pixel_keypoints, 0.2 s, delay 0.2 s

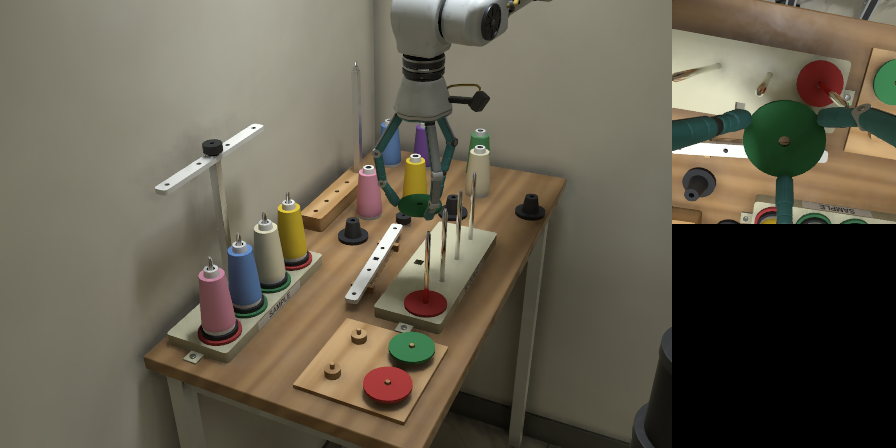R 131 -35 1133, 4 87 50, -74 36 -57, 61, tips 0 -36 199, 32 18 199, -33 19 199. Base. Camera 714, -4 -87 -50

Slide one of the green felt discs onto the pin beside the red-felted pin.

R609354507620450503592472510t500508499i490493498m510493498 B500500500
